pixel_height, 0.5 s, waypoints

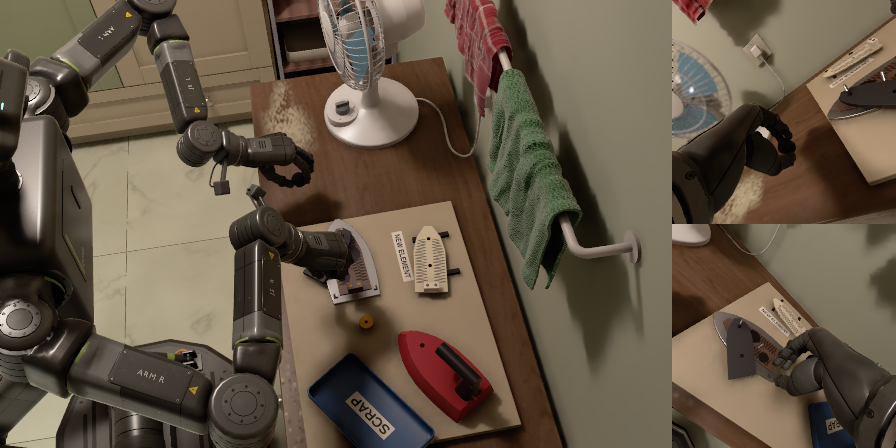R -96 1247 779, 1 100 -1, 95 0 31, 10, tips 15 33 125, 24 58 126, 6 59 125, -10 40 66, -22 39 60. L -159 1271 1012, 37 93 8, -91 37 -19, 20, tips 15 -29 124, 23 -62 126, 6 -65 126, -10 -41 64, -21 -39 58. Camera 1343, -5 82 58, 100 6 0

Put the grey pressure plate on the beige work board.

R326268095501509498508t500495500i500507500m500506500r500500500l500500500 L296177072500505500497t500497499i500501500m500502499r500500500l500500500
